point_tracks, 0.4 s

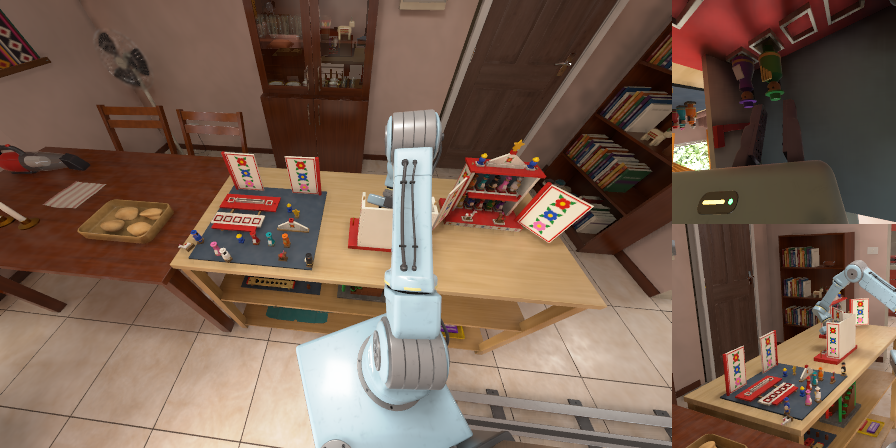R 171 -5 801, -26 94 19, 90 31 -29, 20. Base. Head -19 49. Camera 710, 0 -66 -76
0: (393.4, 188.9, 0.778)
1: (377.4, 219.9, 0.807)
2: (388.2, 223.3, 0.796)
base: (0.000, 0.000, 0.000)
head: (-0.331, 0.857)

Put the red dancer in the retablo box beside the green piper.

0: (393.8, 187.6, 0.777)
1: (377.8, 218.7, 0.805)
2: (388.7, 222.2, 0.794)
